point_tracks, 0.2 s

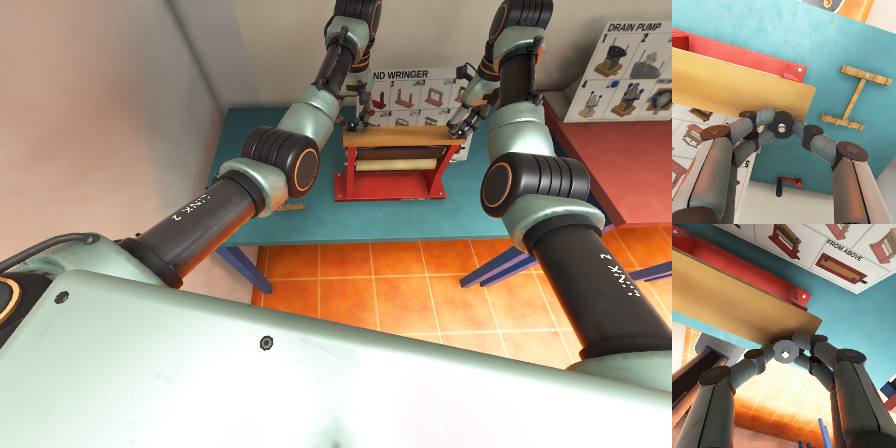R 323 -241 632, 0 49 87, 87 -42 24, 17, tips 0 -18 145, 12 17 146, -12 16 146. L 41 -267 646, 0 49 87, -97 20 -11, 17, tips 0 17 145, 12 -18 146, -12 -16 145. Base. Camera 692, 0 -48 -88
0: (483.1, 85.7, 0.528)
1: (453.2, 133.2, 0.628)
2: (463.9, 128.4, 0.637)
3: (0.000, -0.018, 0.145)
4: (0.012, 0.017, 0.146)
5: (-0.012, 0.016, 0.146)
10: (353.2, 77.5, 0.542)
11: (343.7, 124.3, 0.644)
12: (357.1, 122.1, 0.648)
13: (0.000, 0.017, 0.145)
14: (0.012, -0.018, 0.146)
15: (-0.012, -0.016, 0.145)
base: (0.000, 0.000, 0.000)

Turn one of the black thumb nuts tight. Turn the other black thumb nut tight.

0: (483.8, 85.7, 0.527)
1: (455.1, 131.5, 0.630)
2: (463.1, 130.4, 0.632)
3: (0.000, 0.016, 0.124)
4: (0.012, -0.014, 0.131)
5: (-0.012, -0.013, 0.132)
10: (353.7, 77.6, 0.540)
11: (346.6, 122.9, 0.646)
12: (354.9, 123.3, 0.645)
13: (0.000, -0.018, 0.124)
14: (0.012, 0.011, 0.132)
15: (-0.012, 0.010, 0.132)
